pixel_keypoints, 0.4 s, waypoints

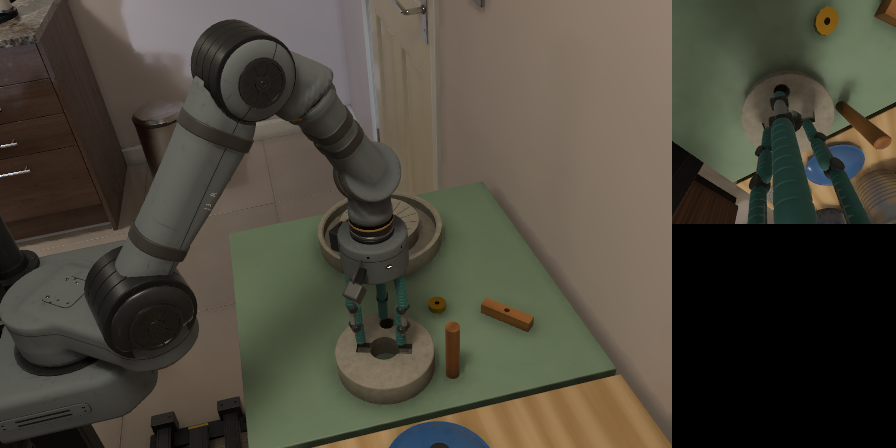R 73 166 1010, 11 79 60, 92 -31 24, 58. Camera 1593, -11 -79 -60

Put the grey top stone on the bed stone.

R543588515526682514568657514
